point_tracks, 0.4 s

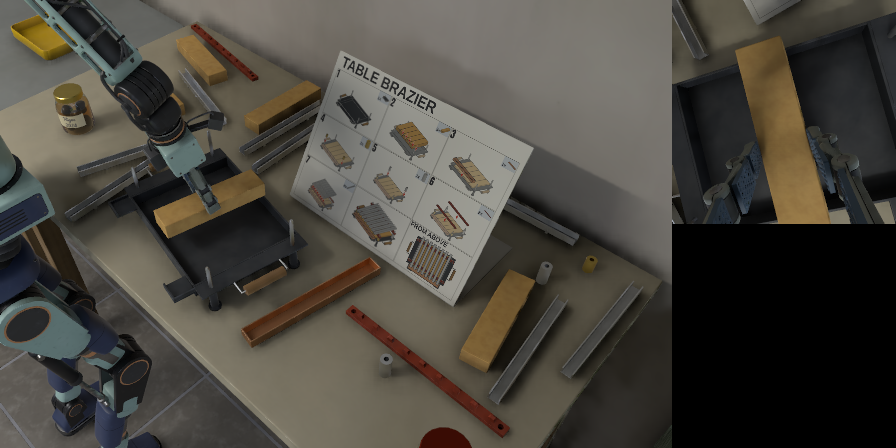R -253 -58 1209, 15 53 84, 58 64 -50, 53. Base. Camera 963, 1 -69 -72
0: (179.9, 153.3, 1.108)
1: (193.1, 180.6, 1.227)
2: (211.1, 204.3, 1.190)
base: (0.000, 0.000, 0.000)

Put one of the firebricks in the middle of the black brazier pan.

0: (178.3, 156.4, 1.112)
1: (193.4, 184.8, 1.228)
2: (208.6, 204.3, 1.198)
